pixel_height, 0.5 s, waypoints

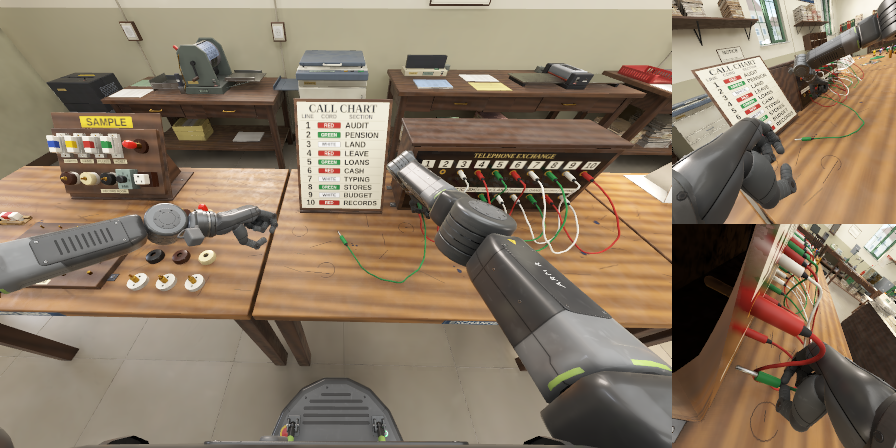R 298 547 553, 2 100 9, 98 0 -22, 0, tips 15 37 107, 19 52 108, 7 45 63, -10 44 56, -22 42 51. L -172 456 373, 52 85 0, -56 34 -76, 7, tips 18 -31 106, 18 -63 108, 6 -43 74, -10 -40 66, -21 -39 60. Base. Head 0 46. Camera 611, 0 73 68, 100 0 0

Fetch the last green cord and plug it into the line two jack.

R421213065498501500500t503508497i501493496m500500500r500499500l500500500 L269237156500500500501t500500500i500500500m500500500r500500500l500500500 B500500500
